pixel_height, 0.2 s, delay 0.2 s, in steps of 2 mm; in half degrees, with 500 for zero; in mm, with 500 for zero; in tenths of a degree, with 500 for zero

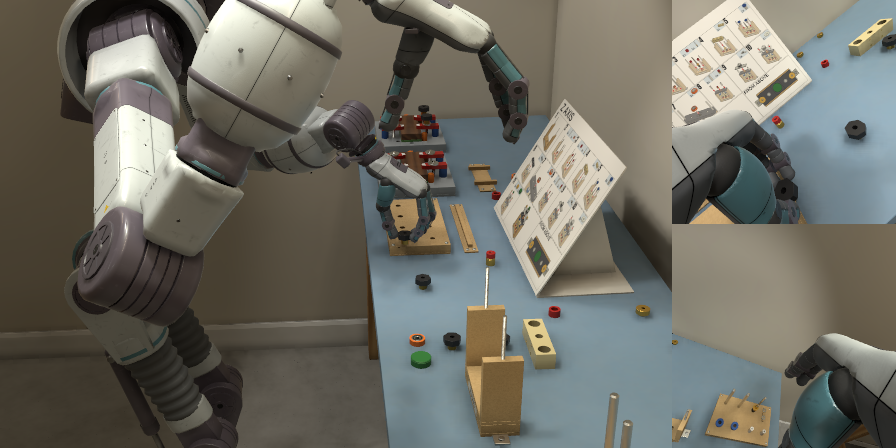R 120 345 1014, 1 100 1, 97 -1 -24, 119, tips 21 -14 152, 30 130 154, 6 130 155. L 115 834 1742, 0 100 0, -99 0 16, 24, tips 22 -35 153, 33 -80 154, 9 -79 155. Base. Camera 1696, -1 42 91, 100 3 0

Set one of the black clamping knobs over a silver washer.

R448118676t500500500i500500500m500500500 L411204441501474500485t500492498i500503499m500506498 B500500500
